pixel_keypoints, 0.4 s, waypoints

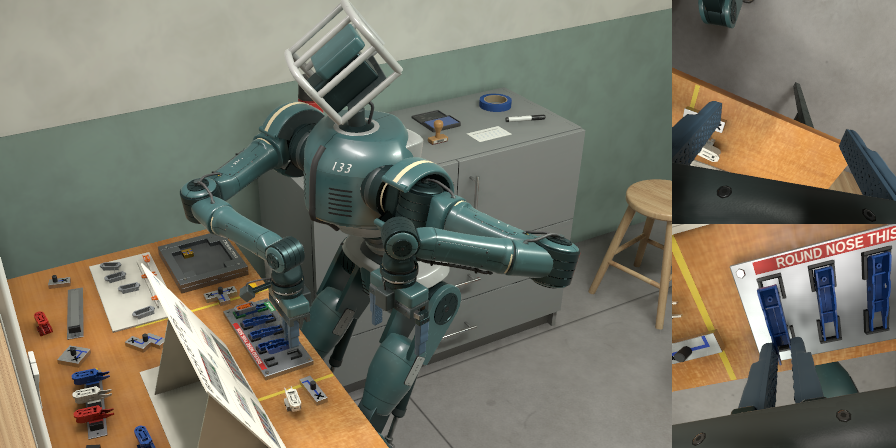R -94 242 1745, 3 87 49, -44 -43 79, 14. L 117 205 1562, 2 86 50, 62 38 -68, 110. Base. Camera 1942, -2 -86 -50

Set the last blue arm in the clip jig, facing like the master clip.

R451604502457679504452669501 B500500500
